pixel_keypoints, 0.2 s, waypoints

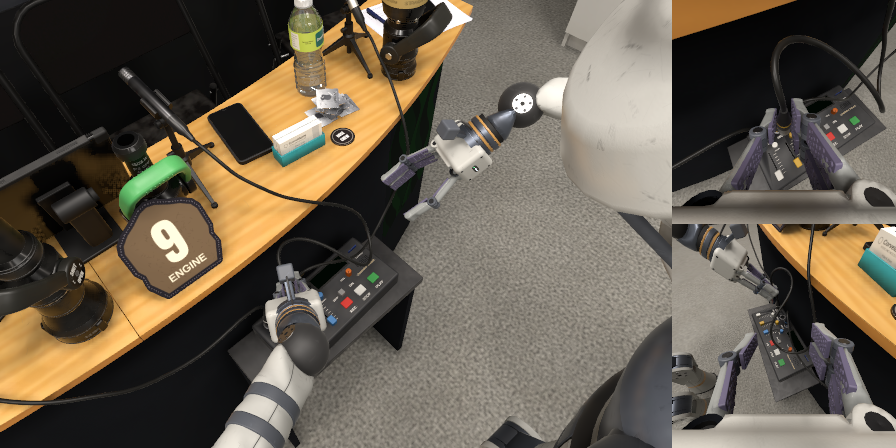R 117 -49 800, -74 58 34, -35 -76 55, 68. L -82 113 824, -17 -22 96, 97 -22 12, 18. Camera 925, -3 -57 -82

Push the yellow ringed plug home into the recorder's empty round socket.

R624390500579486498555427501 L469632557454595543445602542
